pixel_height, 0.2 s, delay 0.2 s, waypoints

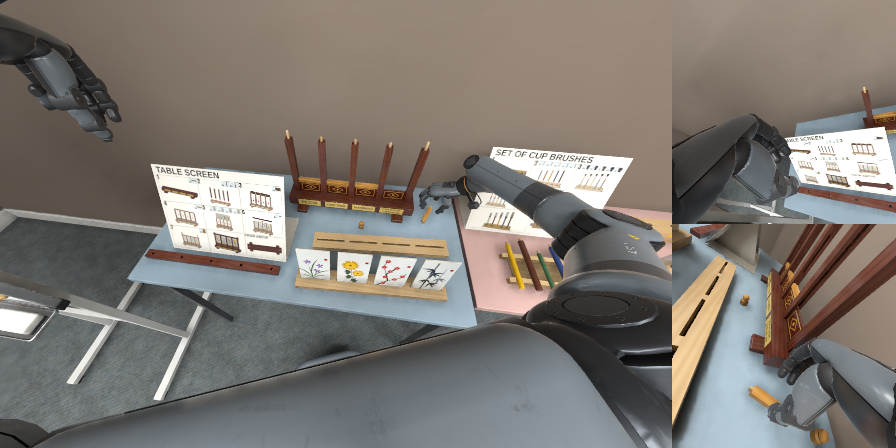R 359 658 535, 0 100 0, -83 0 56, 38, tips 17 19 124, 26 74 124, 6 74 125, -13 40 67. L -337 180 307, 0 100 0, 45 0 -89, 30, tips 17 -24 124, 26 -70 125, 6 -70 125, -13 -40 67. Base. Head -12 55. Camera 723, 0 82 57, 100 0 0

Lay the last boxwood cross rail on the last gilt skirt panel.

R429208056499500499500t500500500i500500500m500500500r500501500 L102120543500500500501t500500500i500500500m500500500r500500500 B500500500
